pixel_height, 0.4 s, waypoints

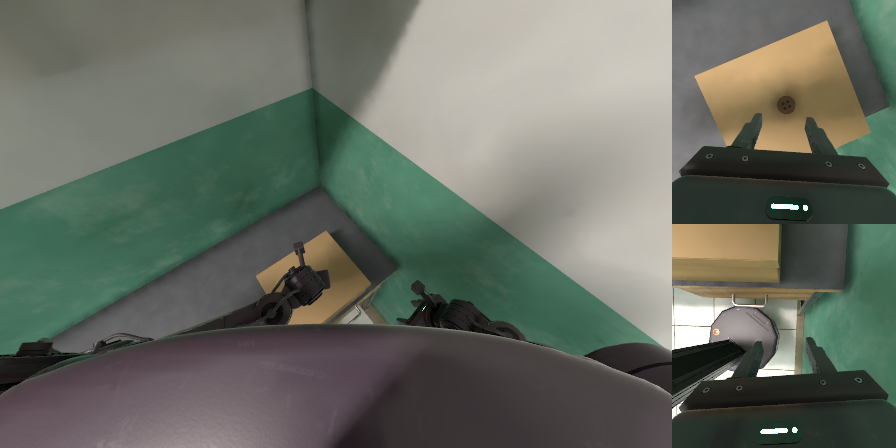R 216 710 130, -24 94 24, 71 0 70, 61. L -79 661 213, -6 93 36, 99 0 16, 62. Base. Head 0 58. Camera 856, 0 85 53, 100 0 0

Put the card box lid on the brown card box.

R407312147 L304290214500503500504
